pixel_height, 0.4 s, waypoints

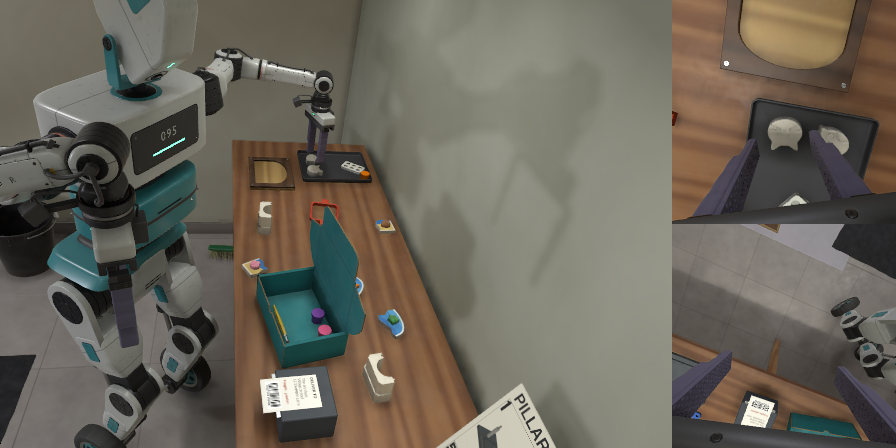R -245 597 558, 0 100 0, -40 0 91, 128. L 41 872 1594, 0 100 -1, -47 1 88, 63. Base. Camera 955, 8 59 81, 99 -13 0

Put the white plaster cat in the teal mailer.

R122304357 L313168020501497500500 B500500500
